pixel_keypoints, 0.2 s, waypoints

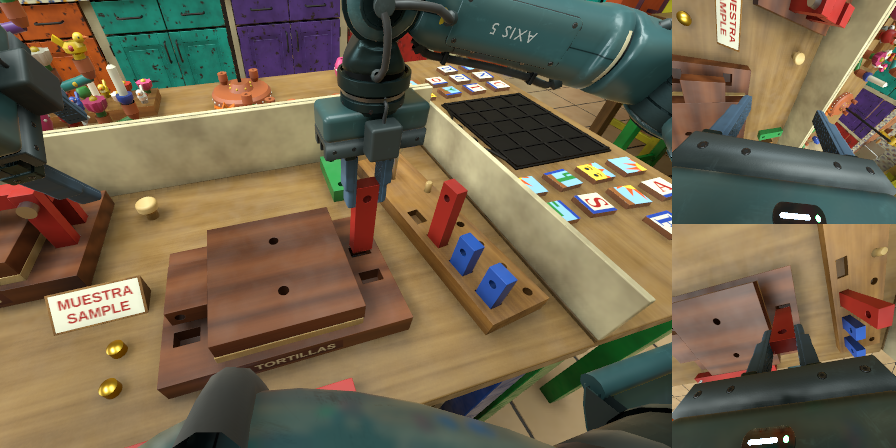R 37 -39 404, 1 71 71, 96 -20 20, 29. L -270 -75 329, -5 23 97, -32 -93 20, 86. Base. Head -16 46. Camera 413, 0 -70 -71

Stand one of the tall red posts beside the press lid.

R534319505520457511534453497 L124271500 B500500500
